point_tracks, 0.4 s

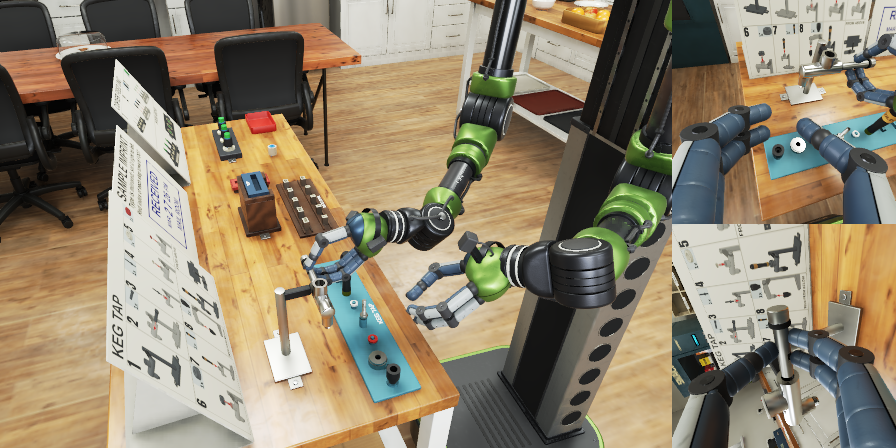R -39 81 896, -83 55 -3, 42 68 60, 9, tips 0 -14 145, 12 12 147, -12 13 146. L 126 121 757, -84 45 31, -1 -58 82, 23, tips 0 21 146, 12 -20 146, -12 -20 146. Base. Camera 735, -1 -82 -57
0: (368.8, 231.2, 0.900)
1: (310.0, 262.7, 0.888)
2: (317.1, 272.6, 0.905)
3: (0.000, -0.014, 0.145)
4: (0.012, 0.012, 0.147)
5: (-0.012, 0.013, 0.146)
10: (490.7, 269.1, 0.721)
11: (415.2, 292.1, 0.775)
12: (419.3, 312.1, 0.740)
13: (0.000, 0.021, 0.146)
14: (0.012, -0.020, 0.146)
15: (-0.012, -0.020, 0.146)
base: (0.000, 0.000, 0.000)

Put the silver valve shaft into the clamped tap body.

0: (368.5, 232.0, 0.899)
1: (310.8, 265.2, 0.888)
2: (315.8, 272.1, 0.900)
3: (0.000, -0.005, 0.141)
4: (0.012, 0.002, 0.143)
5: (-0.012, 0.006, 0.143)
10: (490.8, 269.1, 0.721)
11: (415.3, 292.0, 0.775)
12: (419.3, 312.1, 0.740)
13: (0.000, 0.021, 0.145)
14: (0.012, -0.020, 0.147)
15: (-0.012, -0.020, 0.147)
